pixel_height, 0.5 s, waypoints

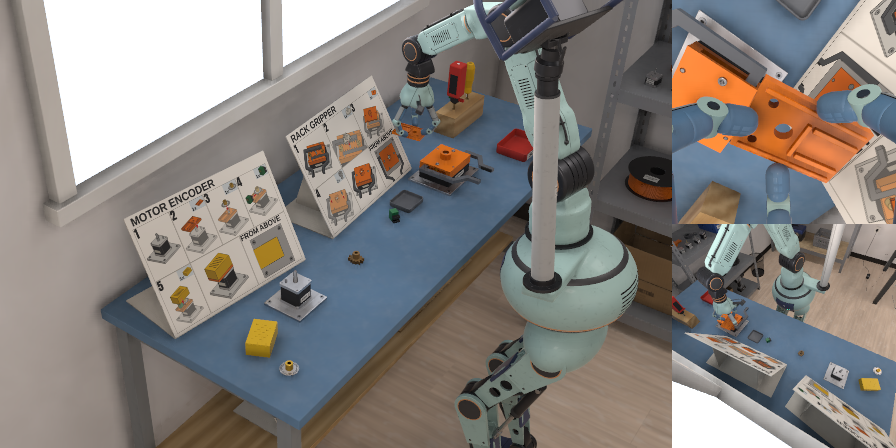R 238 1303 2273, 0 100 1, -87 0 49, 48, tips 0 -27 136, 32 13 138, -32 13 139. Base. Camera 1479, 1 58 81, 100 -1 0

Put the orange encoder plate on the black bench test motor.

R414130177500500500485t500500500i487498495m513498496 B497517501
